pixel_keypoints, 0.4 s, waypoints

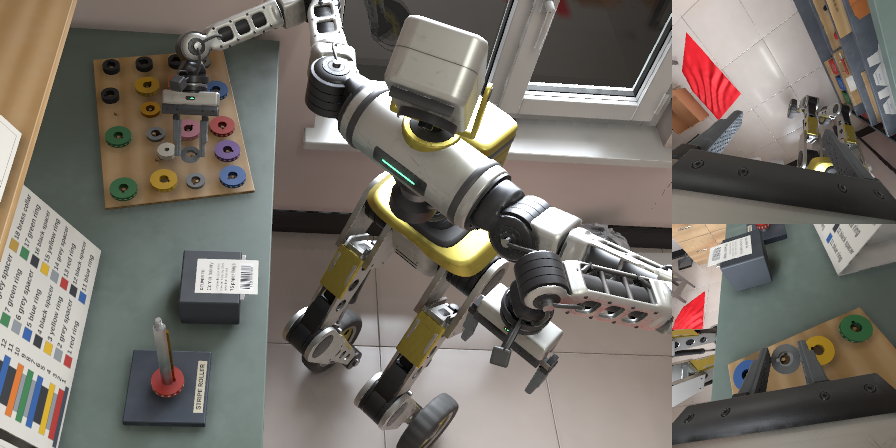R -300 -150 1648, -5 99 13, -100 -4 -8, 38. L 245 200 1196, -9 61 78, -72 -59 38, 110. Base. Camera 1323, 9 -61 -78

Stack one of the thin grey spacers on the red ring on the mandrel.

R347344417351439416340439418 L684635500 B500500500
